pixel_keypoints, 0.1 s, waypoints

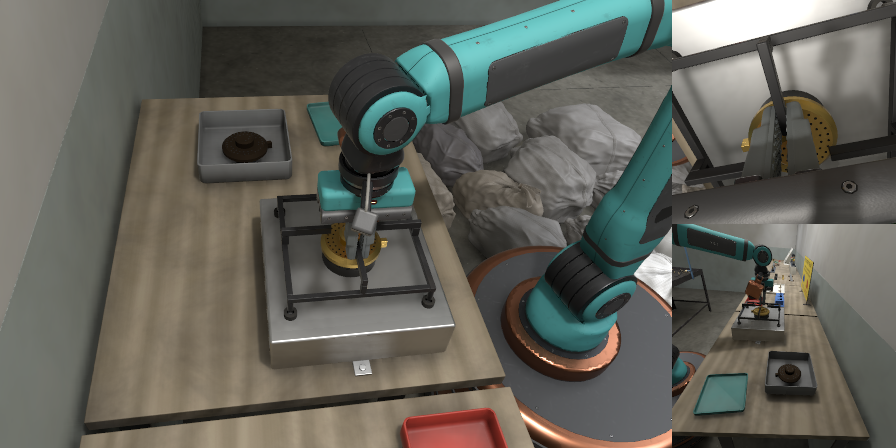R 29 32 715, -6 70 71, -99 6 -15, 7. Camera 666, 7 -69 -72

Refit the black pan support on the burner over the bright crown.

R529444510527540510513542511
